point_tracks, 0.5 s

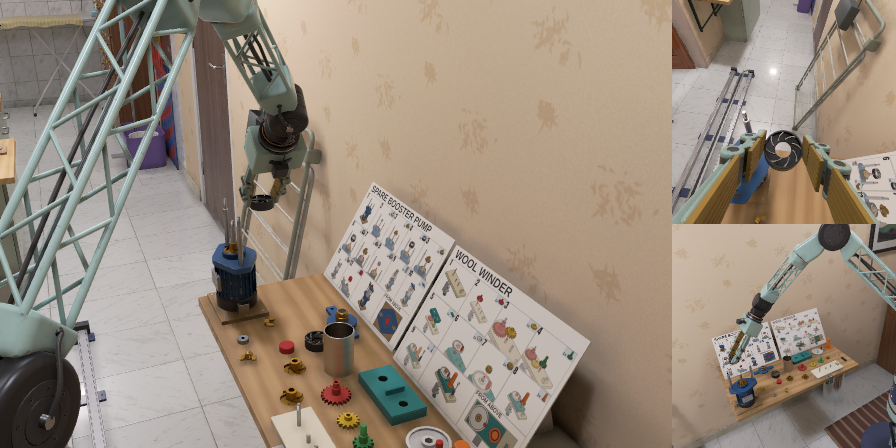R -184 -72 1691, -24 49 84, 92 -16 35, 59. Base. Camera 913, 0 -92 -40
0: (268.4, 167.2, 1.591)
1: (245.5, 196.3, 1.677)
2: (275.9, 191.8, 1.705)
base: (0.000, 0.000, 0.000)

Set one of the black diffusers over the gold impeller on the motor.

0: (237.0, 177.6, 1.566)
1: (216.2, 206.2, 1.654)
2: (245.2, 201.7, 1.681)
